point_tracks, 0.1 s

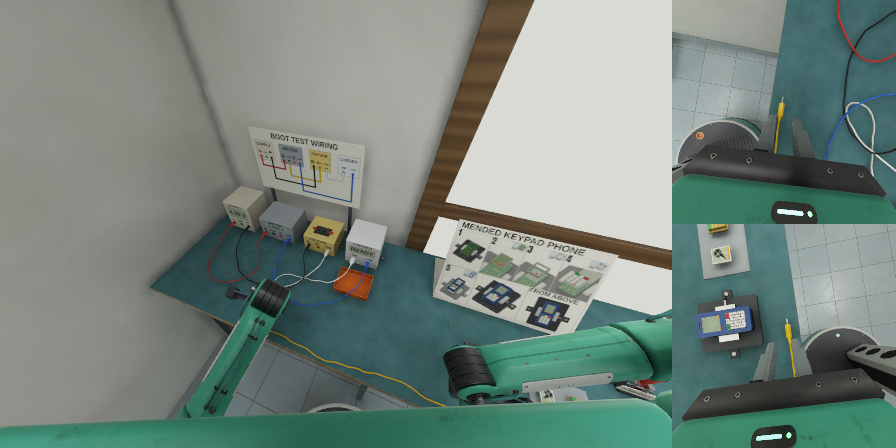R 334 435 536, 40 74 54, -34 66 -67, 23. L -234 286 687, -38 54 75, 36 -66 66, 23. Base. Camera 776, 0 -71 -70
0: (470.6, 387.4, 0.472)
1: (473.9, 394.3, 0.551)
2: (475.3, 415.9, 0.522)
10: (264.5, 306.2, 0.597)
11: (262.6, 309.9, 0.701)
12: (254.5, 323.0, 0.673)
base: (0.000, 0.000, 0.000)

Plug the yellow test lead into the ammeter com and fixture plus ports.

0: (471.5, 388.5, 0.473)
1: (474.7, 395.3, 0.552)
2: (476.1, 416.9, 0.523)
10: (265.4, 306.8, 0.597)
11: (263.4, 310.4, 0.701)
12: (255.3, 323.5, 0.673)
